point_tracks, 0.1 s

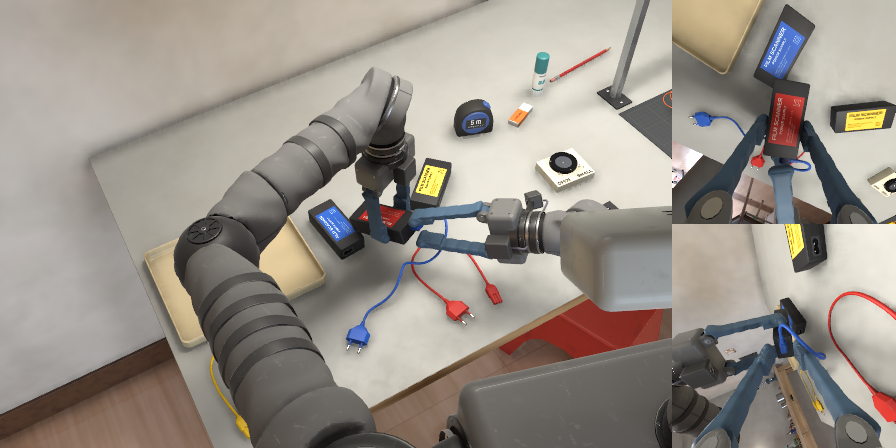R 140 8 1157, -87 -3 50, 32 73 60, 30. L 90 -6 1189, 11 66 75, 59 -65 48, 49. Camera 1010, -7 -63 -78
0: (495.3, 230.1, 1.097)
1: (418.4, 216.3, 1.142)
2: (426.1, 239.0, 1.172)
10: (385.3, 167.6, 1.099)
11: (401.2, 206.2, 1.205)
12: (378.0, 233.1, 1.172)

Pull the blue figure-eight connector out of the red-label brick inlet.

0: (492.6, 229.7, 1.100)
1: (415.9, 215.8, 1.145)
2: (423.7, 238.5, 1.175)
10: (385.2, 167.3, 1.098)
11: (398.5, 209.0, 1.201)
12: (380.8, 229.6, 1.175)
